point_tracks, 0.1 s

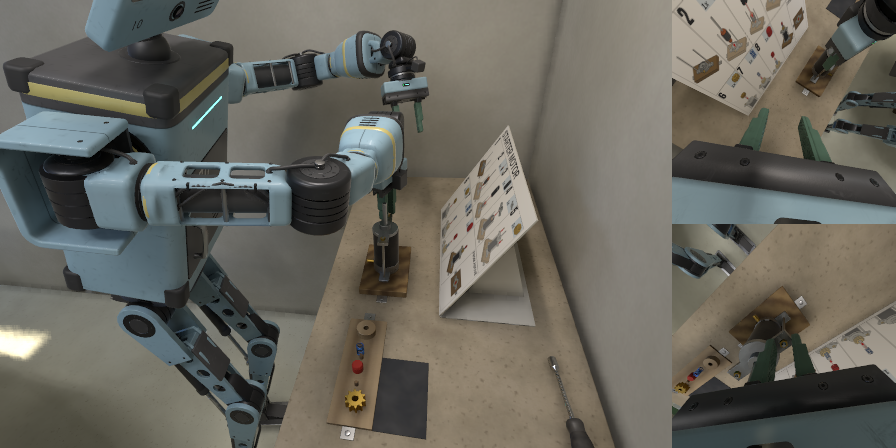R 122 -30 982, 9 82 57, 59 -51 63, 22. L 190 -244 1066, 16 99 7, -98 16 -7, 43. Base. Camera 695, -9 -82 -57
0: (385.1, 165.2, 0.914)
1: (381.7, 214.9, 0.969)
2: (390.9, 206.3, 0.995)
10: (402.0, 81.0, 1.058)
11: (396.9, 129.9, 1.064)
12: (420.6, 126.4, 1.068)
base: (0.000, 0.000, 0.000)

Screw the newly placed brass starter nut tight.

0: (385.2, 165.4, 0.914)
1: (386.0, 215.7, 0.965)
2: (386.7, 205.9, 0.999)
10: (402.0, 81.0, 1.058)
11: (396.9, 129.9, 1.064)
12: (420.6, 126.3, 1.068)
